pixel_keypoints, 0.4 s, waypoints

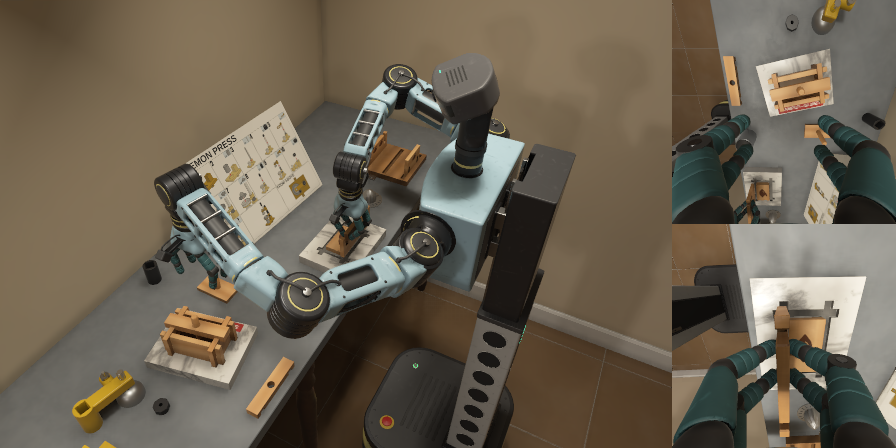R 41 17 1481, 3 70 71, -86 -34 38, 5, tips 19 -12 130, 19 10 130, -19 10 131, -19 -12 130. L -279 96 1140, 2 74 67, -87 -32 37, 70, tips 19 43 131, 19 -43 131, -19 -43 131, -19 43 131. Base. Camera 1113, -1 -74 -67

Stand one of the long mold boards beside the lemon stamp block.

R513460501517510502511507500t500519491i500470480m500470479r500531480 L355504500350557499382577501t500500500m500500500r500500500 B500500500
